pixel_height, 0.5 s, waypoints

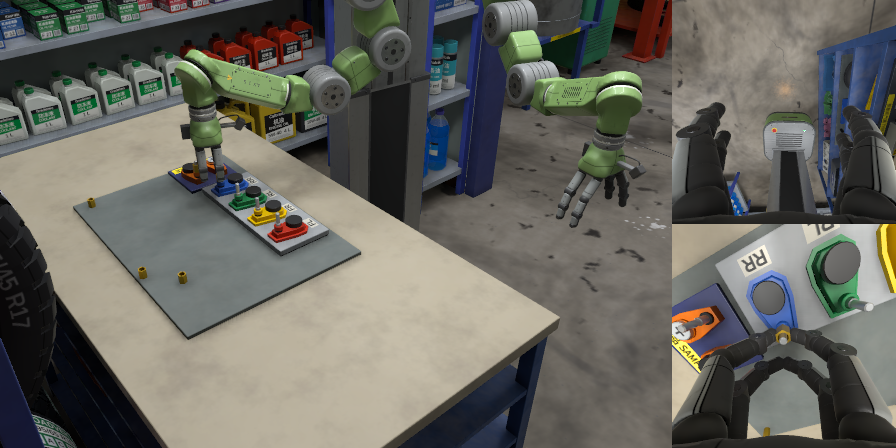R -302 752 1339, 0 100 0, 28 0 -96, 10, tips 19 -13 146, 18 12 146, -18 4 143, -18 -7 144. L 533 749 1176, 0 100 0, -86 0 -51, 126, tips 18 74 147, 18 -74 147, -18 -74 147, -18 74 147. Base. Camera 826, -1 55 83, 100 1 0

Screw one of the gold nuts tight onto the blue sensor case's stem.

R215171073500636500490t500512495i500480491m500489495r500512495 L591206076500500500500 B500500500
